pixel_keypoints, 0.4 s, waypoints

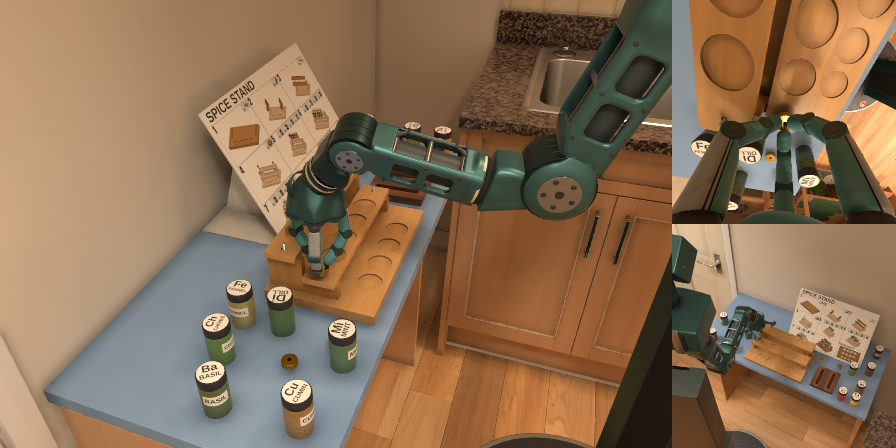R -26 58 938, 2 82 58, 82 32 -48, 10, tips 0 -12 152, 12 7 152, -12 7 152. Base. Camera 680, -3 -82 -57

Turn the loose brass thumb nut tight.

R480465505484547511484567496i502501500m500500501 B500500500
